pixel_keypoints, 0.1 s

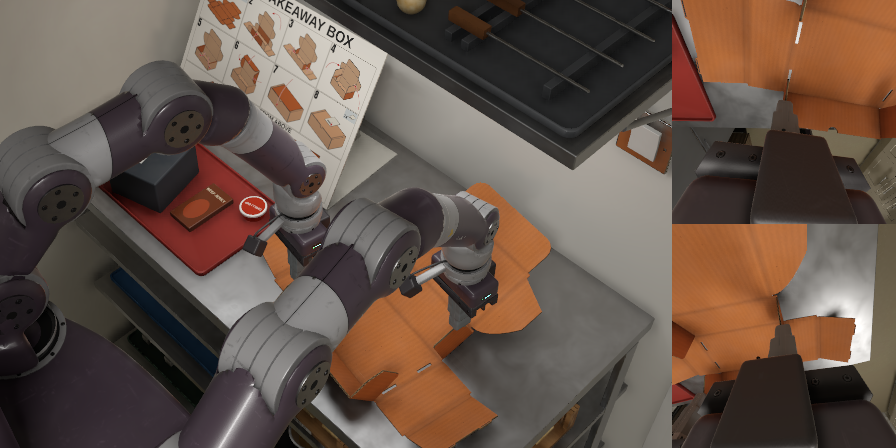R 185 140 1488, 4 64 76, 57 61 -55, 0. L -56 74 1563, -1 67 74, 57 62 -55, 0. Base. Camera 1311, 0 -66 -75

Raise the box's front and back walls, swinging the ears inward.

R630563509619632507627645507 L461499504466582504459569504 B500500500
